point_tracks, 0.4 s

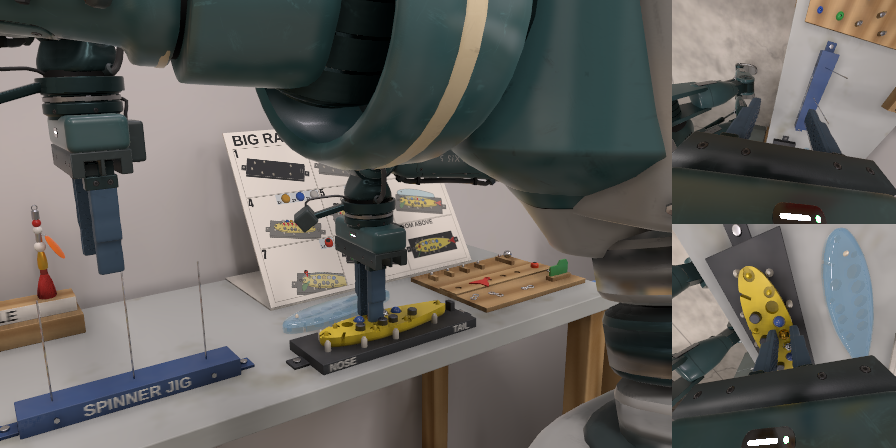R 46 115 808, 3 97 23, -45 -20 87, 17. L -212 23 540, 3 97 23, -53 -18 83, 63. Base. Camera 341, -3 -97 -23
0: (367.9, 221.5, 0.780)
1: (376.4, 312.4, 0.792)
2: (362.6, 303.6, 0.825)
10: (83.5, 113.6, 0.512)
11: (91.6, 239.3, 0.574)
12: (110.4, 259.3, 0.505)
base: (0.000, 0.000, 0.000)

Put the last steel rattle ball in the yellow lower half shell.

0: (369.0, 214.3, 0.780)
1: (377.6, 305.4, 0.792)
2: (363.6, 296.9, 0.824)
10: (83.8, 113.4, 0.512)
11: (91.9, 239.1, 0.574)
12: (110.7, 259.1, 0.505)
